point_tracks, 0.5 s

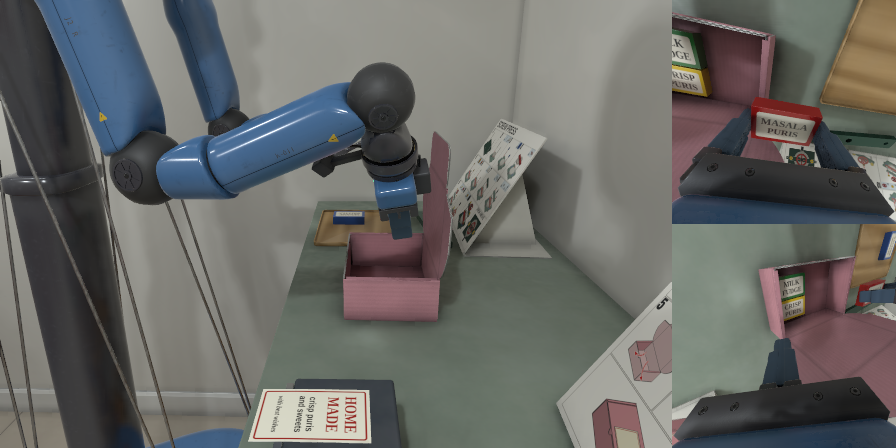R 95 7 690, 20 66 72, -2 -74 68, 0. L 120 -42 1016, 22 93 29, 7 -31 95, 84. Base. Camera 401, -1 -95 -31
0: (390.7, 166.3, 0.603)
1: (401.2, 233.1, 0.683)
2: (399.6, 222.9, 0.697)
10: (380.4, 148.4, 0.981)
11: (390.0, 197.0, 1.065)
12: (392.1, 210.2, 0.967)
base: (0.000, 0.000, 0.000)

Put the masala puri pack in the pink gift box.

0: (390.8, 166.4, 0.603)
1: (401.2, 233.4, 0.683)
2: (399.5, 222.5, 0.697)
10: (388.7, 175.1, 0.896)
11: (398.6, 226.1, 0.978)
12: (401.4, 243.0, 0.882)
